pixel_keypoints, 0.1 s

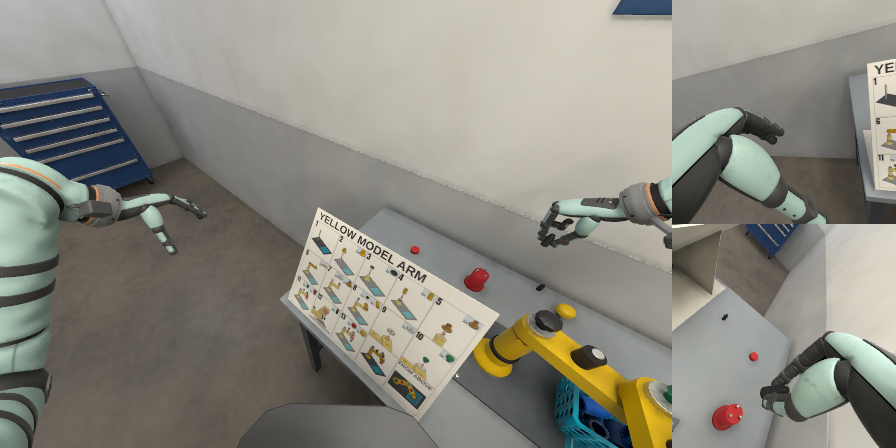R 425 29 447, -1 71 71, -61 -56 56, 2, tips 13 27 105, 13 48 106, 5 37 55. L -297 13 449, 42 68 60, -12 69 -71, 81, tips 13 10 103, 18 -89 104, 3 -90 105. Base. Head 2 40. Camera 631, 0 -72 -70

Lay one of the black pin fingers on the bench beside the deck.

R800477440743556443733547439t501507498i501492498m500500500 L294438502336537501365484501i500500500 B500500500
